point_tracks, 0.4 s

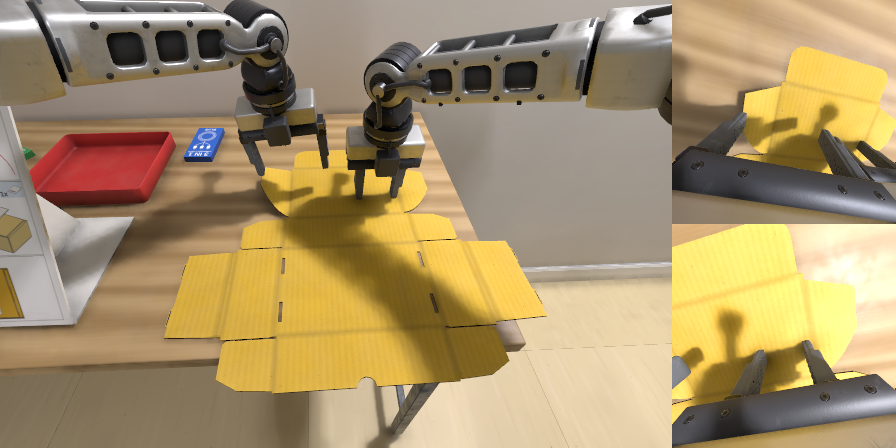R 71 -59 561, -1 60 80, 100 -4 4, 50. L -74 -103 542, 10 57 82, 99 -10 -4, 100. Base. Head -2 47. Camera 385, 0 -68 -73
0: (384.5, 133.6, 0.465)
1: (355.6, 190.5, 0.560)
2: (395.4, 188.9, 0.563)
10: (273.2, 100.2, 0.444)
11: (326.2, 158.4, 0.540)
12: (256.6, 166.4, 0.545)
base: (0.000, 0.000, 0.000)
head: (-0.040, 0.820)

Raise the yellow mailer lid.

0: (384.1, 141.3, 0.475)
1: (355.9, 196.0, 0.569)
2: (395.0, 194.4, 0.572)
10: (255.2, 123.4, 0.470)
11: (314.6, 171.9, 0.560)
12: (249.9, 183.8, 0.575)
